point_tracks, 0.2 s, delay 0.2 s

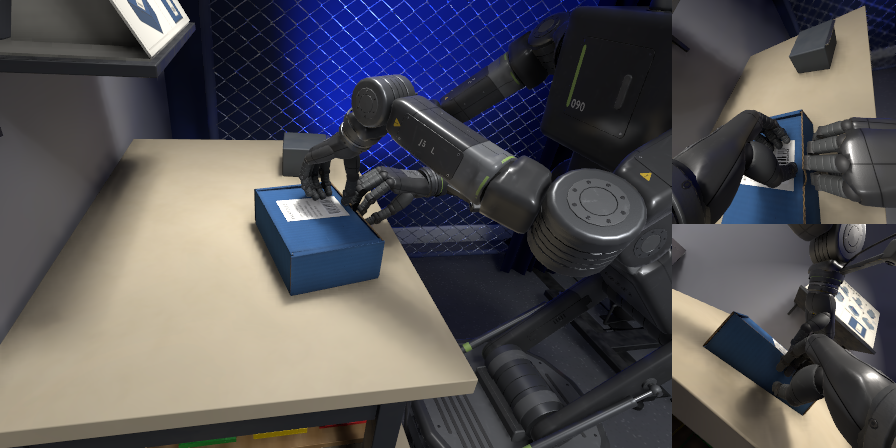R 53 -14 799, -74 67 12, -56 -50 -66, 16, tips 15 31 125, 21 62 126, 4 62 125, -12 62 122, -28 65 109. L -1 -54 777, -1 85 52, 74 36 -57, 31, tips 15 -24 124, 21 -70 126, 4 -70 125, -13 -71 121, -27 -72 109. Base. Camera 1234, 8 -86 -50
0: (411.4, 172.3, 0.784)
1: (368.1, 220.2, 0.810)
2: (358.3, 210.6, 0.787)
3: (0.015, 0.031, 0.125)
4: (0.021, 0.062, 0.126)
5: (0.004, 0.062, 0.125)
6: (-0.012, 0.062, 0.122)
7: (-0.028, 0.065, 0.109)
10: (335.2, 130.5, 0.714)
11: (344.9, 198.0, 0.763)
12: (324.5, 189.2, 0.792)
13: (0.015, -0.024, 0.124)
14: (0.021, -0.070, 0.126)
15: (0.004, -0.070, 0.125)
16: (-0.013, -0.071, 0.121)
17: (-0.027, -0.072, 0.109)
base: (0.000, 0.000, 0.000)

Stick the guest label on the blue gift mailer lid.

0: (411.0, 172.5, 0.783)
1: (367.7, 220.4, 0.810)
2: (357.9, 210.8, 0.786)
5: (0.004, 0.063, 0.125)
6: (-0.012, 0.063, 0.122)
10: (340.8, 134.8, 0.722)
11: (351.6, 201.4, 0.769)
12: (330.6, 192.8, 0.799)
14: (0.022, -0.070, 0.126)
15: (0.004, -0.072, 0.127)
